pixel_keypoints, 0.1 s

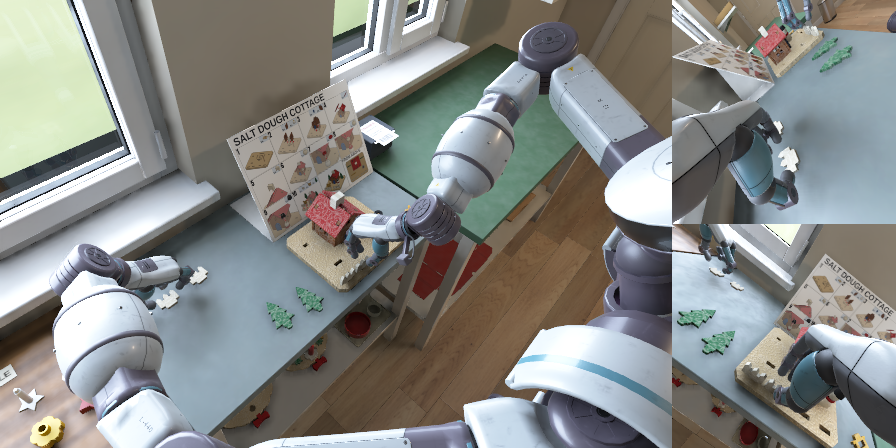R 69 79 1072, -11 62 78, -79 -53 30, 21, tips 21 37 153, 30 78 154, 5 78 154. L -400 169 1011, -16 57 80, -68 53 -51, 34, tips 24 -21 138, 23 -95 140, 9 -55 93. Base. Camera 926, 6 -66 -75

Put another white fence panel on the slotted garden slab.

R535502500532551501521540499t500500500i500500500m500500500 L323573508320621505342597509t500500500i500500500m500499500 B500500500
